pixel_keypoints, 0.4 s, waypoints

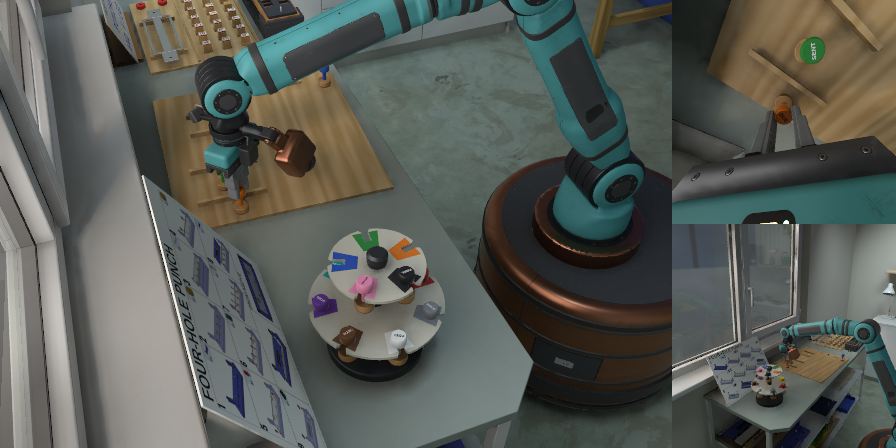R -184 -69 1348, 2 71 70, 43 -64 64, 22. Camera 956, -2 -71 -70

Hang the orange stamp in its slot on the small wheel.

R396362491401444497406434487
